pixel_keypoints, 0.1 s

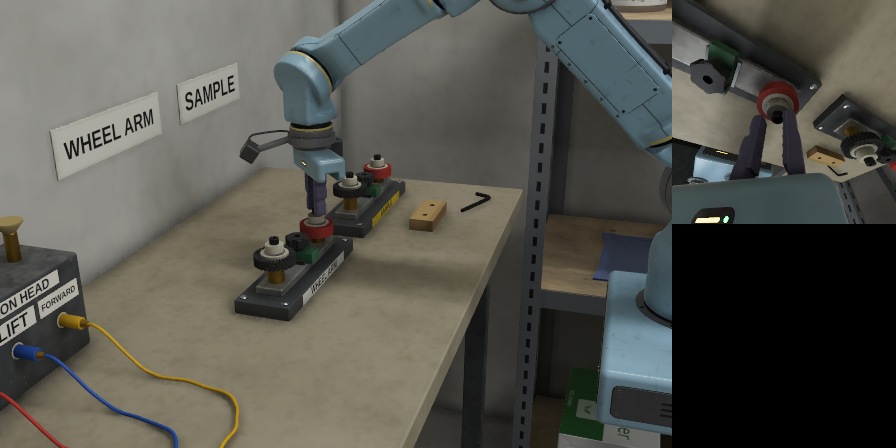R -33 -33 1188, 2 93 36, -38 -33 87, 21. Camera 1337, -3 -93 -36

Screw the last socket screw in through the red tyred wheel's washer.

R471349500484470505464461496
